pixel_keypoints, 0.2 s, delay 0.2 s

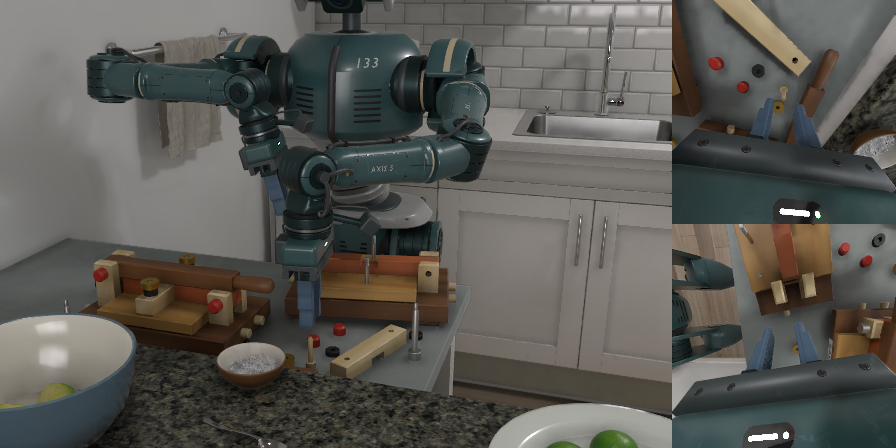R -93 -34 1307, 26 93 28, -14 32 -94, 30. L -37 127 1062, 1 95 32, -21 31 -93, 28. Base. Camera 543, -1 -95 -31

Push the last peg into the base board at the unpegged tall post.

R427372500449464500443476500 L472543510469670509477649509 B500500500
